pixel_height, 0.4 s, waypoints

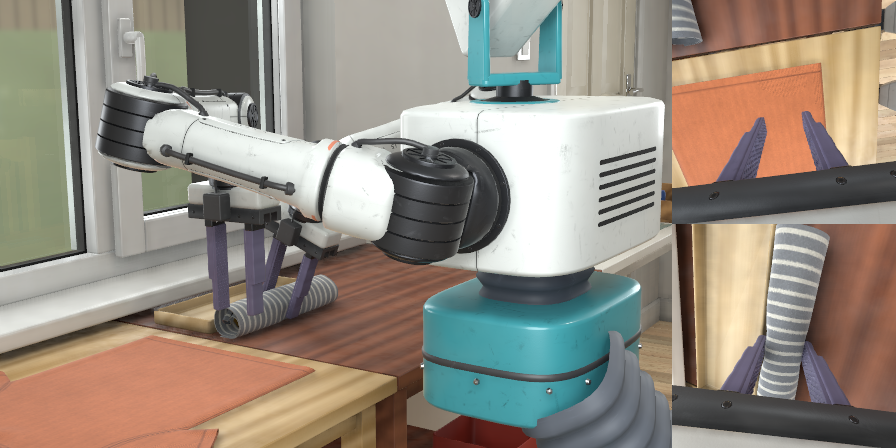R -103 418 1649, -29 93 21, 76 36 -54, 49. L -142 341 1346, 1 100 0, 82 -1 -58, 50. Base. Camera 448, 0 17 99, 100 2 0

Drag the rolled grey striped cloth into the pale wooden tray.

R277284059500500500490 L237302106500500500500 B500500500
